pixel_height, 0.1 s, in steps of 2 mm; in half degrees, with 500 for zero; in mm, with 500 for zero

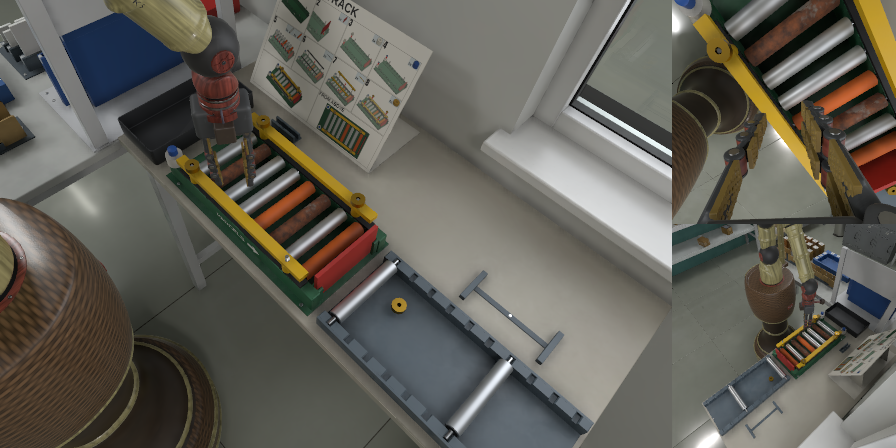R -152 733 587, 0 100 -1, 97 0 23, 42. Camera 1694, 5 84 55, 100 -6 0

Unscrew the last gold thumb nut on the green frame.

R209159480501536501500
